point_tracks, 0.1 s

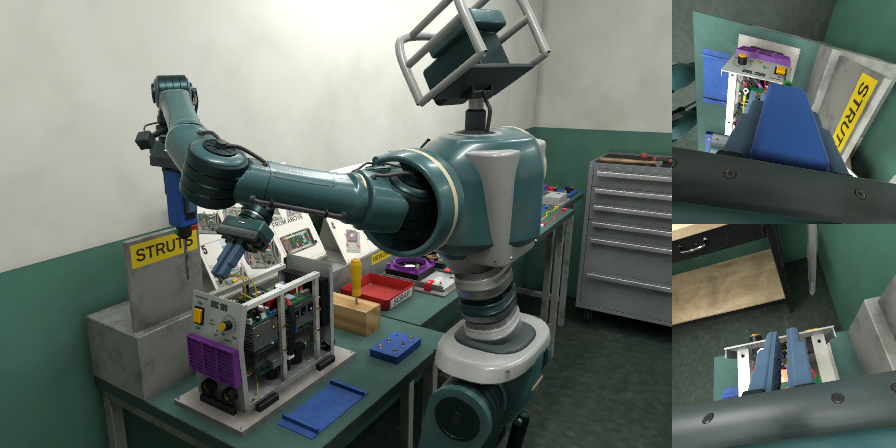R -231 95 1153, -44 79 -43, -81 -14 57, 8. L -294 -37 1098, 2 97 26, -81 -14 57, 42. Base. Camera 1480, -2 -97 -26
0: (250.0, 223.0, 1.205)
1: (224.8, 271.6, 1.145)
2: (215.2, 269.1, 1.161)
10: (175.6, 140.4, 1.067)
11: (170.8, 201.5, 1.116)
12: (192.0, 205.4, 1.080)
base: (0.000, 0.000, 0.000)

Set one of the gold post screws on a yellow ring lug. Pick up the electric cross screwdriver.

0: (250.5, 225.7, 1.205)
1: (223.6, 274.2, 1.149)
2: (216.8, 272.2, 1.161)
10: (175.6, 139.7, 1.066)
11: (172.5, 201.2, 1.112)
12: (190.2, 204.5, 1.082)
